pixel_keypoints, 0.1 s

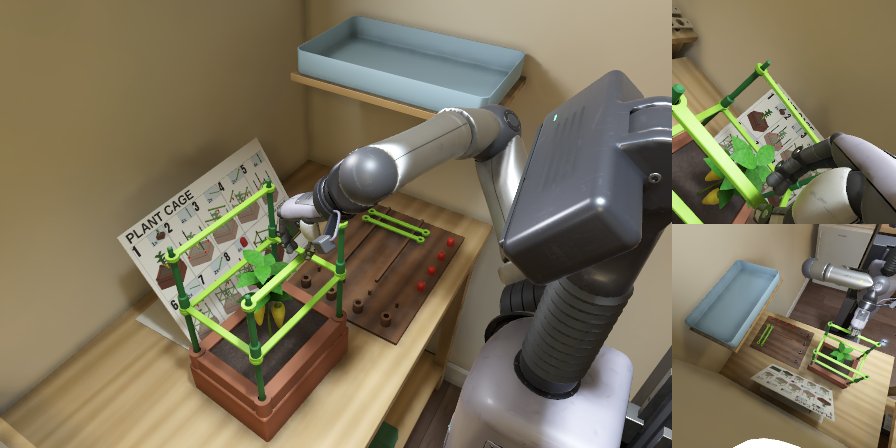R -55 37 759, -4 73 68, -81 -42 40, 16, tips 13 24 104, 19 52 105, 8 53 105, -8 29 55. Base. Camera 1657, 1 -76 -65

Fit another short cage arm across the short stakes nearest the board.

R466411517476516514455498516t500500500i501501500m499502500r500504501
